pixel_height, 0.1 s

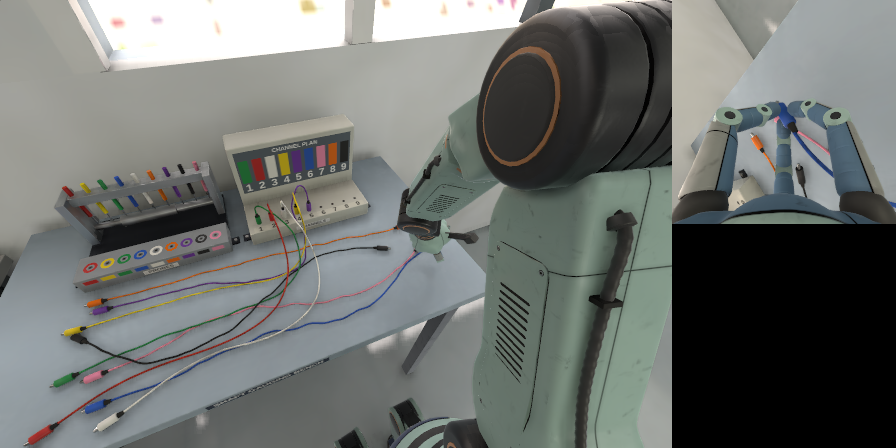R 262 570 459, 42 84 35, -66 55 -52, 11, tips 0 -13 144, 12 6 145, -12 6 145. Base. Camera 631, 0 73 69, 100 0 0

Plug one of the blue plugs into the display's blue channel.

R421236076491505512489t500512493i483491490m515491491 B500500500
